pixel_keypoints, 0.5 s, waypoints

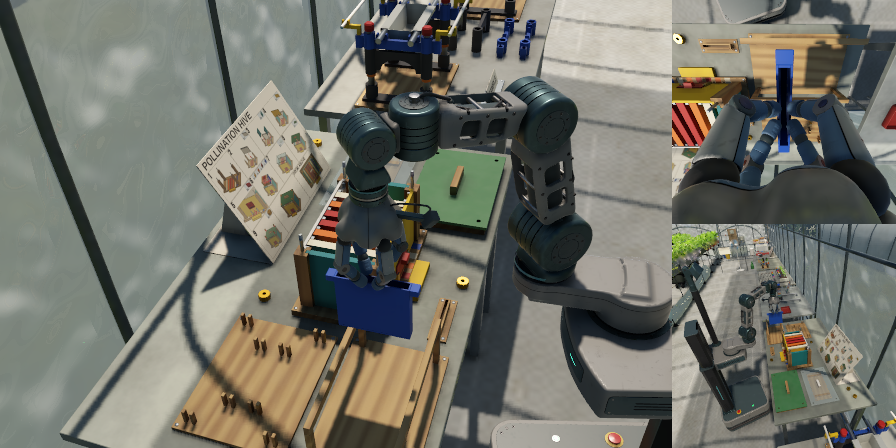R 60 82 1117, 7 78 62, -90 32 -30, 19, tips 0 -19 157, 19 0 158, 0 19 158, -19 0 158. Base. Camera 1061, -7 -78 -62

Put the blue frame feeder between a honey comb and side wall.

R528352601536433593524439597t500530480i457500467m500456466r543500467 B500500500
